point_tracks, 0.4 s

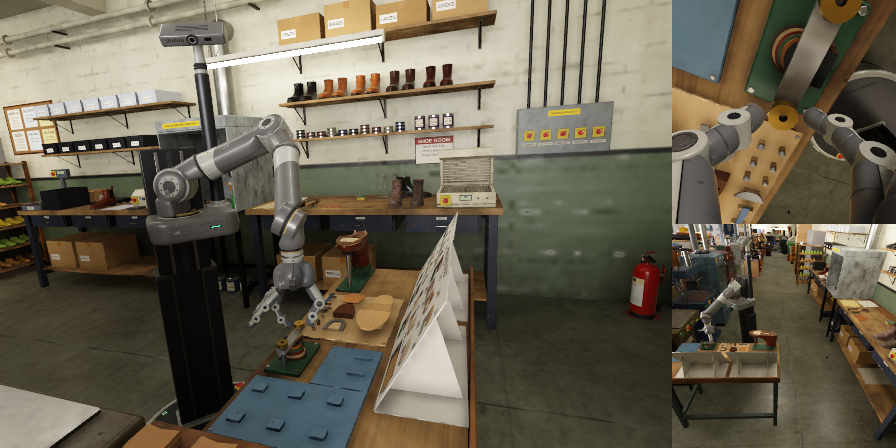R -104 266 1052, 7 98 21, -100 7 0, 37, tips 0 -31 176, 30 125 157, 0 29 179, -30 125 157. Base. Camera 1367, -7 -98 -21
0: (293.7, 277.8, 1.027)
1: (307.9, 317.8, 1.052)
2: (287.4, 319.3, 1.052)
3: (0.000, -0.031, 0.176)
4: (0.030, 0.125, 0.157)
5: (0.000, 0.029, 0.179)
6: (-0.030, 0.125, 0.157)
base: (0.000, 0.000, 0.000)

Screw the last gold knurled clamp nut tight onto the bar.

0: (293.9, 277.8, 1.027)
1: (304.5, 314.3, 1.075)
2: (290.8, 322.7, 1.030)
5: (0.000, 0.029, 0.178)
6: (-0.030, 0.125, 0.156)
